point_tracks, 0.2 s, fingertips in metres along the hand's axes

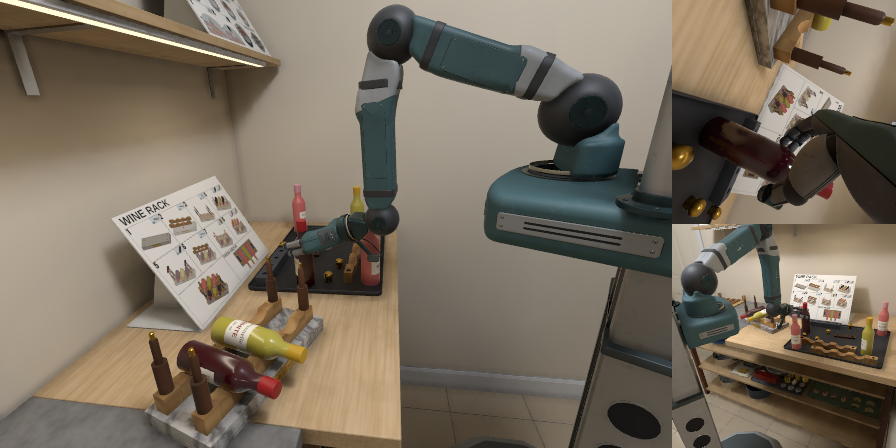R -83 59 873, -44 15 88, -86 21 -47, 62, tips 15 8 124, 21 85 125, 4 86 125. Base. Camera 462, -4 -94 -34
0: (322.0, 240.5, 0.767)
1: (317.2, 241.7, 0.892)
2: (288.6, 249.4, 0.853)
3 thumb: (0.015, 0.008, 0.124)
4 index: (0.021, 0.085, 0.125)
5 middle: (0.004, 0.086, 0.125)
base: (0.000, 0.000, 0.000)

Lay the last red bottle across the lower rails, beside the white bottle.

0: (323.1, 256.9, 0.780)
1: (318.3, 255.9, 0.905)
2: (290.0, 264.1, 0.866)
4 index: (0.021, 0.086, 0.125)
